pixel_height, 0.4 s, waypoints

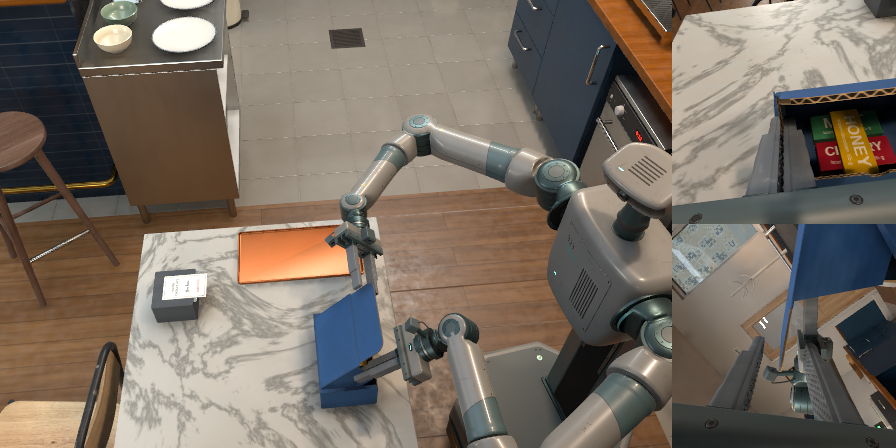R 60 1226 869, 9 0 -100, 71 70 6, 44. L 45 1312 684, -80 59 -8, -12 -2 99, 2. Base. Camera 1439, -1 75 66, 100 1 0

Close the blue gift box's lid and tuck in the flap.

R365290214500500500460 L359375127500500500498 B500500500
